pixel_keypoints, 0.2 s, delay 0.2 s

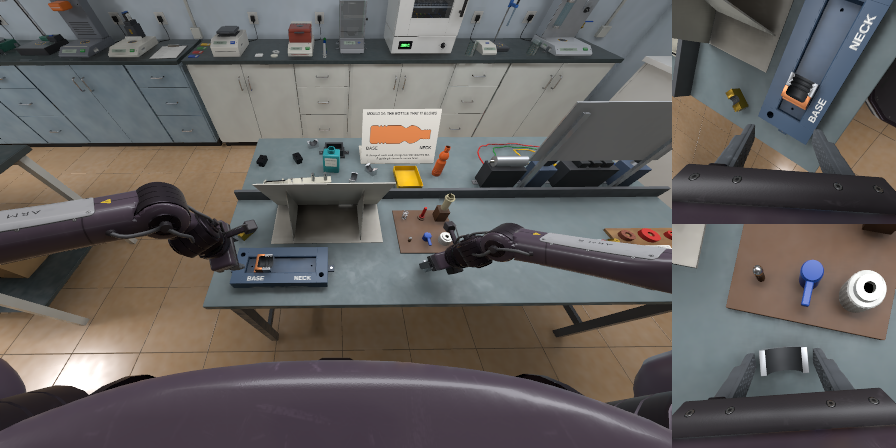R 329 131 758, -10 30 95, 96 -23 17, 70. L -276 80 621, -5 29 96, 34 91 -25, 70. Base. Head 0 53. Camera 720, 0 -59 -80

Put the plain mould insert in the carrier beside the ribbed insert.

R617548500589559505602554496 L381529500 B500500500 E500500
